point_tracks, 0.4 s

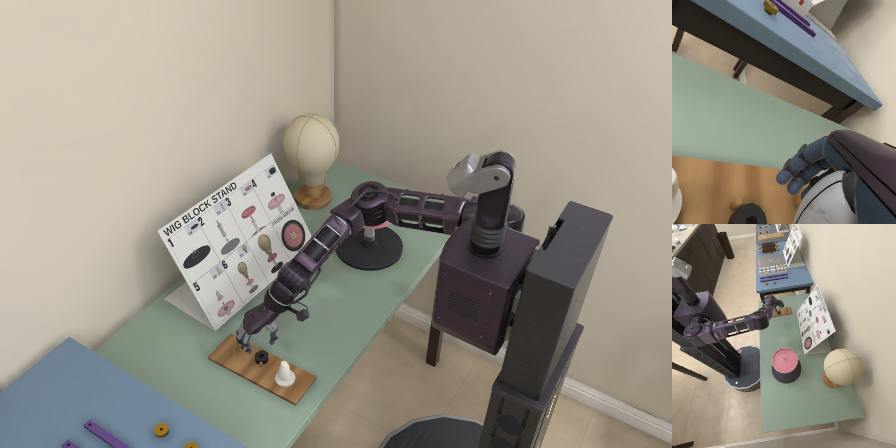R -181 288 1565, 0 77 64, -93 24 -29, 45, tips 12 11 104, 17 69 105, 3 69 105, -11 69 102, -23 71 92. Base. Camera 1288, 0 -77 -64
0: (255.5, 308.9, 1.489)
1: (272.4, 339.6, 1.575)
2: (246.1, 347.5, 1.556)
3: (0.012, 0.011, 0.104)
4: (0.017, 0.069, 0.105)
5: (0.003, 0.069, 0.105)
6: (-0.011, 0.069, 0.102)
7: (-0.023, 0.071, 0.092)
base: (0.000, 0.000, 0.000)

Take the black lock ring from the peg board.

0: (256.2, 313.9, 1.498)
1: (273.0, 343.8, 1.584)
2: (247.0, 351.9, 1.565)
